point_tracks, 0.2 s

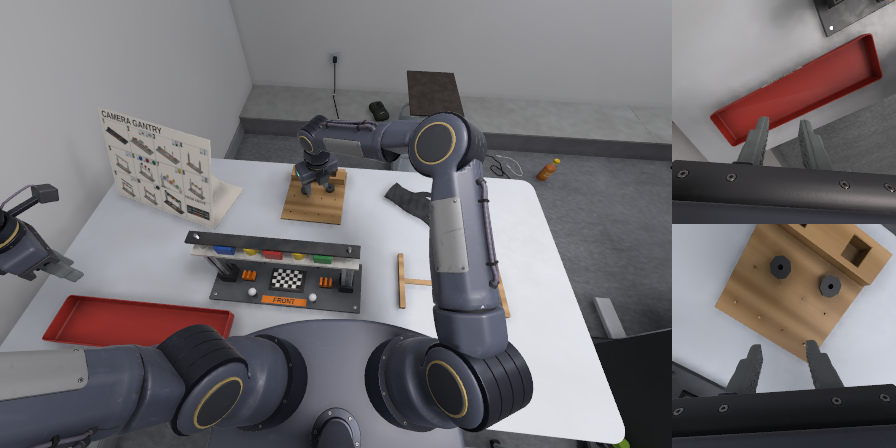R -59 -113 824, -7 41 91, 86 -44 26, 46. L -518 87 520, 0 53 85, 79 52 -33, 32. Base. Head 0 58. Camera 788, 0 -53 -85
0: (315.7, 161.7, 0.715)
1: (306.1, 190.5, 0.815)
2: (325.0, 181.8, 0.832)
10: (2.2, 238.0, 0.419)
11: (73.8, 275.6, 0.512)
12: (61.4, 260.4, 0.529)
base: (0.000, 0.000, 0.000)
head: (0.002, 1.011)

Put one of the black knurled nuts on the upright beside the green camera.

0: (321.5, 161.2, 0.761)
1: (311.4, 186.3, 0.865)
2: (330.5, 180.2, 0.878)
10: (2.3, 238.1, 0.419)
11: (73.8, 275.7, 0.512)
12: (61.4, 260.5, 0.529)
base: (0.000, 0.000, 0.001)
head: (0.002, 1.009)
